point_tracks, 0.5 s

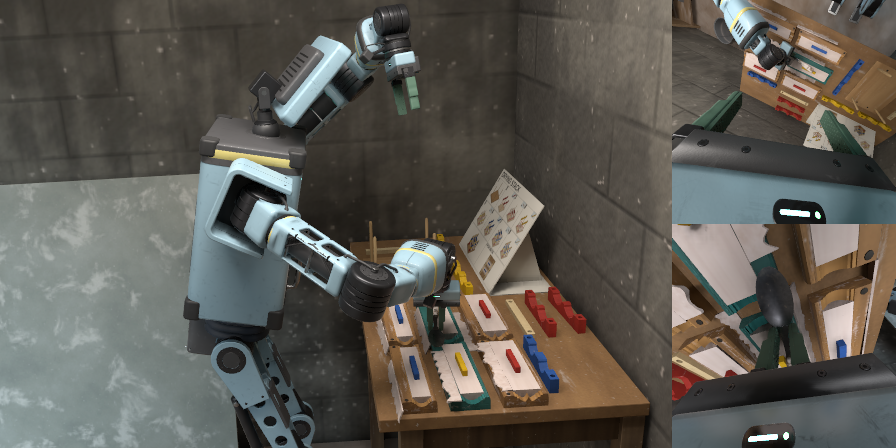R 248 251 1777, 6 86 51, -100 1 10, 15. L 172 -279 1704, 20 98 8, -15 -4 99, 110. Base. Camera 877, -5 -95 -32
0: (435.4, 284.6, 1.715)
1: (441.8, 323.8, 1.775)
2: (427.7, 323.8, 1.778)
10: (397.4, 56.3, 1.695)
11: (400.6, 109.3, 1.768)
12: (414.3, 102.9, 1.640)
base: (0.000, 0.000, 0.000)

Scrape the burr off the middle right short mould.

0: (435.5, 289.4, 1.696)
1: (438.9, 326.1, 1.765)
2: (430.7, 326.1, 1.767)
10: (397.5, 56.2, 1.695)
11: (400.6, 109.3, 1.768)
12: (414.3, 102.9, 1.640)
